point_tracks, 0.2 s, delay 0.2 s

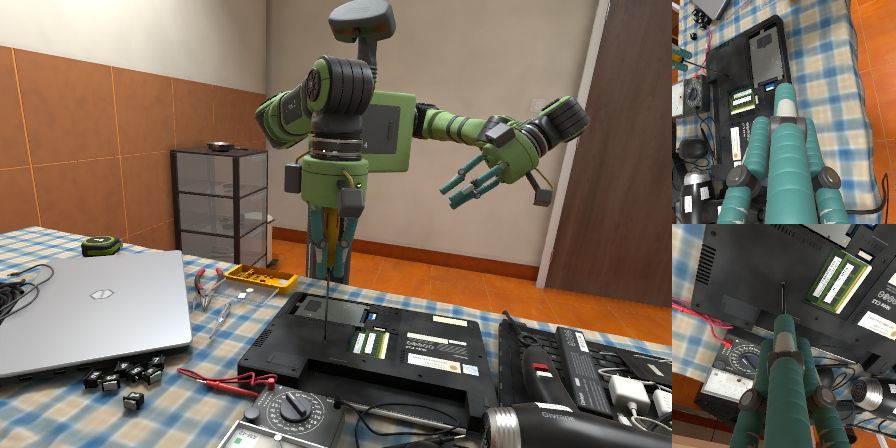R -9 58 509, -6 96 28, 72 -15 67, 13. L 211 -50 675, -81 58 8, 3 -10 99, 24. Camera 340, 6 -96 -27
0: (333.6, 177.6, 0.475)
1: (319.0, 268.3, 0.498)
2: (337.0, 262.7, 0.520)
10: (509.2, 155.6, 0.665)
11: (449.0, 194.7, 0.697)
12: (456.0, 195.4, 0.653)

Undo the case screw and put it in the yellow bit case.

0: (332.9, 185.0, 0.478)
1: (322.6, 273.9, 0.504)
2: (332.2, 269.9, 0.519)
10: (509.3, 155.6, 0.665)
11: (449.1, 194.8, 0.697)
12: (456.0, 195.4, 0.653)
